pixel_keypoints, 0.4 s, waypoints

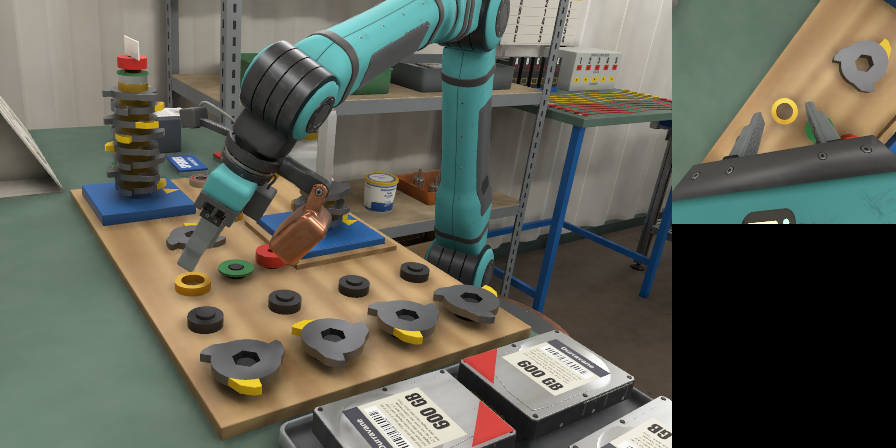R -166 29 757, -52 77 38, 14 -36 92, 58. Camera 1255, 8 -92 -38

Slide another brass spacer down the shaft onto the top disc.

R406464519350599518372557516
